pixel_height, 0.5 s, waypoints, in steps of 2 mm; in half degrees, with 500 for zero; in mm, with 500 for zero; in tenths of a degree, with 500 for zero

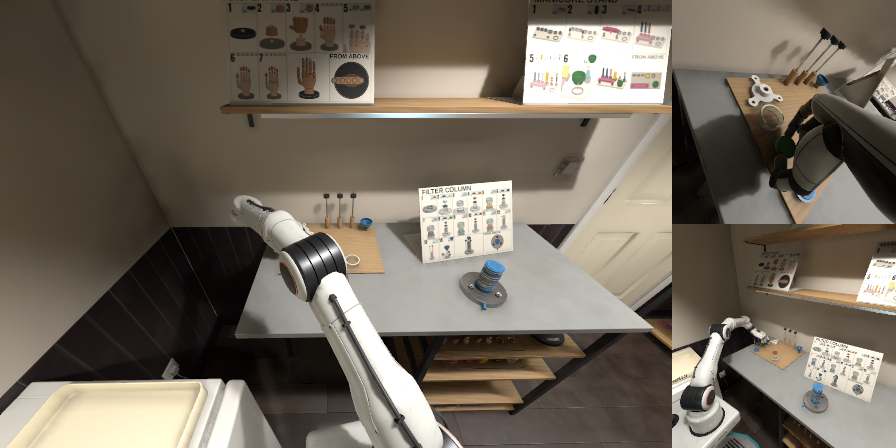R -186 630 710, 2 100 1, 80 -2 59, 22, tips 23 36 154, 24 96 156, 9 63 91, -14 59 81, -31 59 74. Base. Camera 1552, 0 57 82, 100 0 0

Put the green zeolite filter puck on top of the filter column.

R305246478500492500485t501504500i501496499m500500501r500501501l500499501 B500500500
